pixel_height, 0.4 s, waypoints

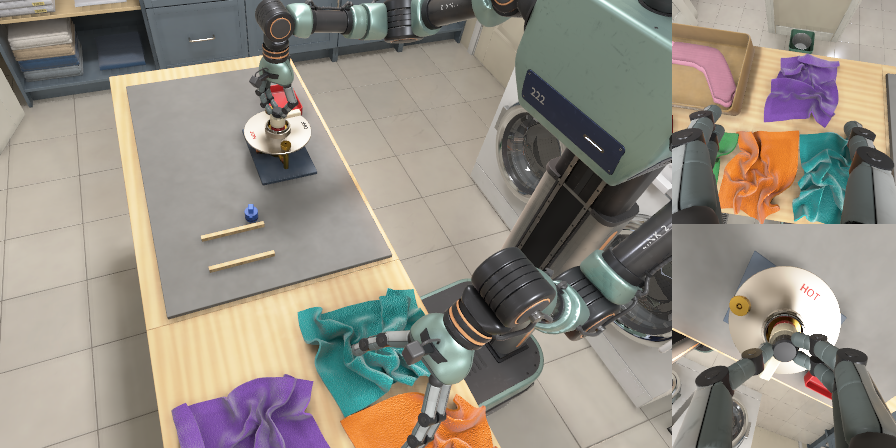R -91 772 981, 0 100 0, -83 0 56, 18, tips 0 -19 145, 12 16 146, -12 17 146. L 117 654 229, -52 82 -26, -45 0 89, 126, tips 0 75 145, 12 -74 147, -12 -74 147. Base. Camera 933, 6 78 62, 100 -7 0

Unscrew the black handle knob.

R276107164500398501486t500516494i500489496m500488495 L385393279500500499500 B499500500
